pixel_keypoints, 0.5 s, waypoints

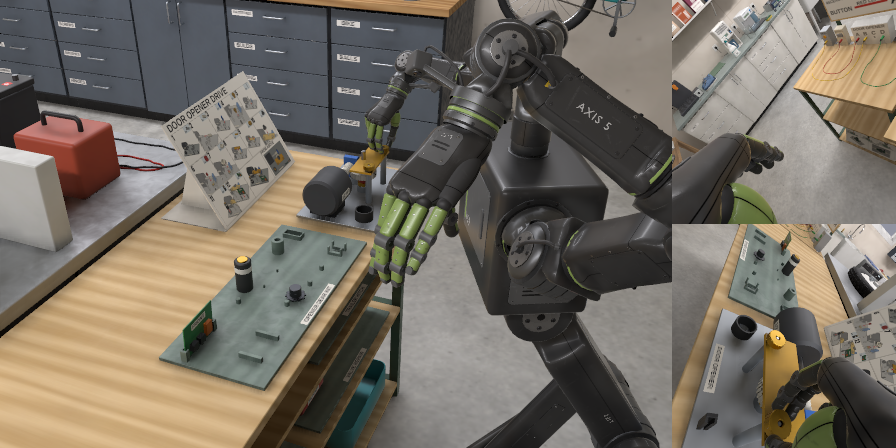R 130 -210 1949, -1 86 51, -72 35 -60, 20, tips 15 31 123, 24 67 125, 6 66 125, -10 40 63, -21 39 57. L 90 25 800, 1 86 50, 74 -35 58, 96, tips 15 12 123, 21 -106 124, 4 -106 125, -13 -107 122, -28 -104 102. Base. Camera 939, -1 -86 -51

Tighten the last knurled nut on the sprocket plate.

R549319500552381493543382506t501516495i499490497m499490497r500501495l500501497 L586384499 B500500500
